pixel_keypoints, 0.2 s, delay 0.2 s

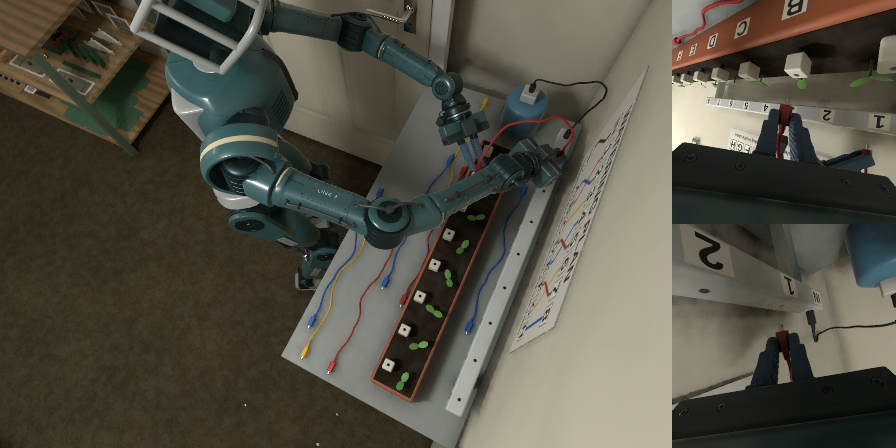R 533 -163 1108, 81 -24 54, -49 -78 39, 14. L 357 -152 1171, 38 92 12, 92 -39 2, 14. Base. Camera 2026, -13 -38 -92

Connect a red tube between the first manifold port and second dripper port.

R692408502724400503718391498 L622344500643408499635412500 B500500500
